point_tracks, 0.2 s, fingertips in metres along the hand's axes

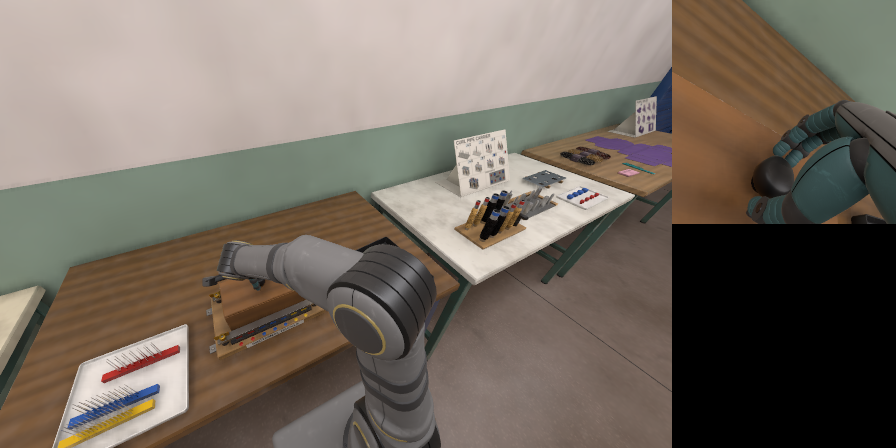R -210 151 649, 0 78 63, -12 -62 78, 38, tips 13 14 104, 18 65 105, 3 65 105. Base. Head -26 38. Camera 652, 0 -78 -62
0: (248.0, 246.7, 0.574)
1: (256.8, 287.0, 0.627)
2: (259.6, 270.0, 0.672)
3 thumb: (0.013, 0.014, 0.104)
4 index: (0.018, 0.065, 0.105)
5 middle: (0.003, 0.065, 0.105)
base: (0.000, 0.000, 0.000)
head: (-0.462, 0.670)

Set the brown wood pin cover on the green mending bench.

0: (248.0, 246.7, 0.574)
1: (256.9, 285.8, 0.630)
2: (259.3, 271.1, 0.669)
3 thumb: (0.013, 0.018, 0.104)
4 index: (0.018, 0.060, 0.105)
5 middle: (0.004, 0.060, 0.105)
